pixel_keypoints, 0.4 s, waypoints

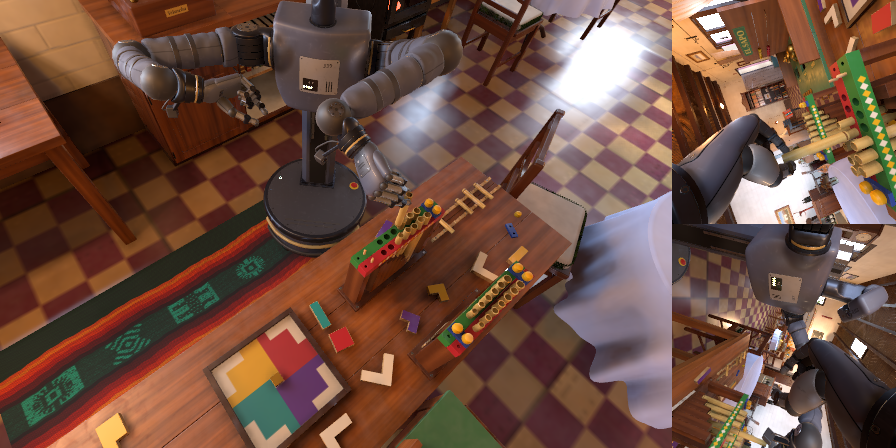R -190 -265 870, 78 58 23, 42 -76 49, 14, tips 15 27 124, 15 67 125, 6 43 74, -10 40 66, -21 39 60. L 147 -59 753, 86 33 38, 8 -84 53, 4, tips 16 -33 124, 16 -60 125, 7 -44 66, -10 -42 59, -21 -41 53. Base. Camera 1730, 8 -53 -84

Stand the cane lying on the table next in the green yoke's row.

R381289500420343502425332498t500500500i500500500m500500500r500500500l500499499 L520437530565463528565473533t501496499i500505499m500500500r500499499l500500500 B500500500
